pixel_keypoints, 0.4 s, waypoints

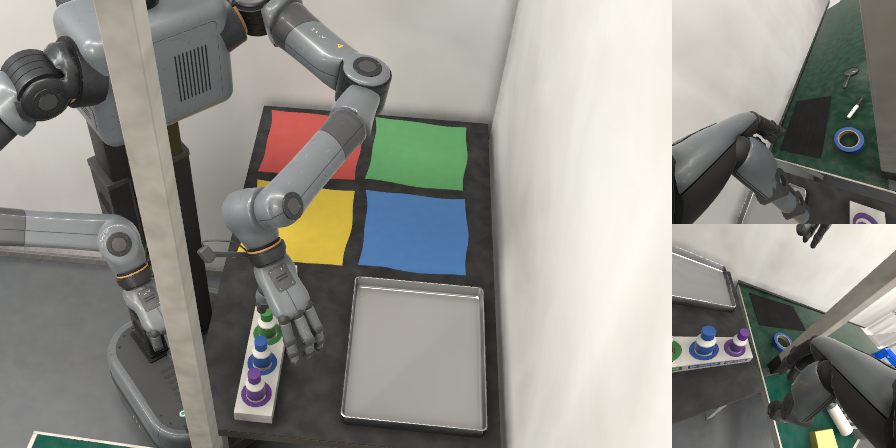R -316 216 1562, -3 68 73, 59 60 -54, 40, tips 17 19 123, 26 75 124, 6 75 124, -13 40 67. L -93 180 1394, -3 67 74, -59 -61 53, 96, tips 17 13 122, 29 -106 123, 6 -107 125, -18 -107 121. Base. Camera 1492, 2 -68 -74

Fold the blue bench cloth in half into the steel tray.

R324607501324648502340682499t500500500i500500500m500499500r500500500 L441586501425619501463687500 B498500549
